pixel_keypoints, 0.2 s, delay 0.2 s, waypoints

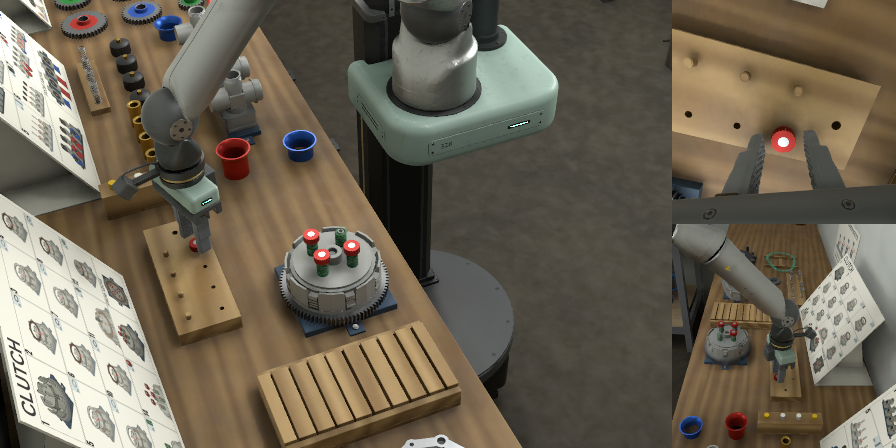R -211 19 1429, 5 73 68, -65 -50 57, 35. Base. Camera 1024, -5 -73 -68

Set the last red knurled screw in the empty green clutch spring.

R348431504371536503350508503 B501500500
